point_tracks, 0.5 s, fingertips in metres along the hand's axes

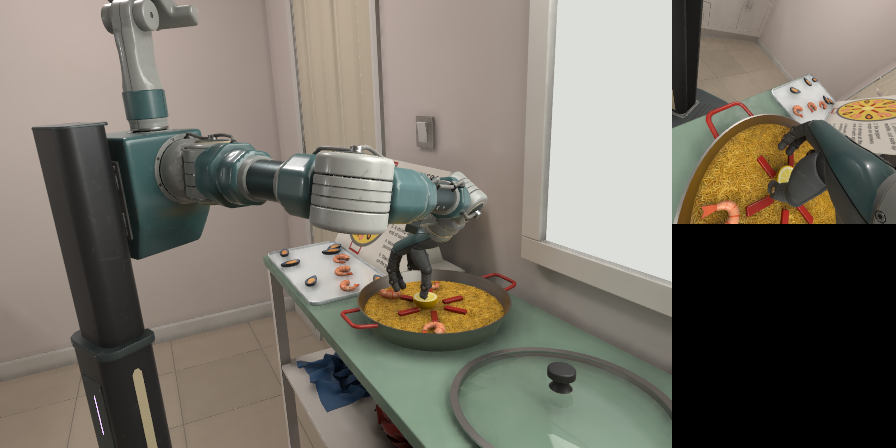R 150 128 955, 7 96 27, -64 -17 75, 47, tips 15 16 125, 24 77 126, 6 77 126, -10 40 62, -21 39 57. Base. Camera 475, -7 -96 -27
0: (408.5, 229.6, 0.923)
1: (423.0, 291.5, 0.931)
2: (397.7, 282.7, 0.980)
3 thumb: (0.015, 0.016, 0.125)
4 index: (0.024, 0.077, 0.126)
5 middle: (0.006, 0.077, 0.126)
6 ring: (-0.010, 0.040, 0.062)
7 little: (-0.021, 0.039, 0.057)
base: (0.000, 0.000, 0.000)

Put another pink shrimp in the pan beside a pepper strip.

0: (382.3, 214.8, 1.038)
1: (397.9, 268.7, 1.052)
2: (371.1, 264.4, 1.088)
4 index: (0.024, 0.078, 0.126)
6 ring: (-0.010, 0.040, 0.066)
7 little: (-0.021, 0.039, 0.060)
